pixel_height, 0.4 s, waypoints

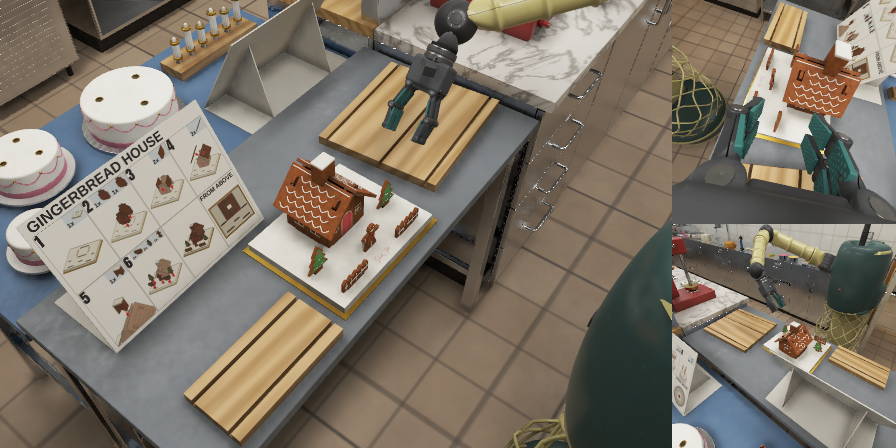R 132 882 1018, -42 73 -53, -78 1 63, 60. Camera 1082, -1 76 65, 100 1 0

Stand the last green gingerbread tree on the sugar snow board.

done
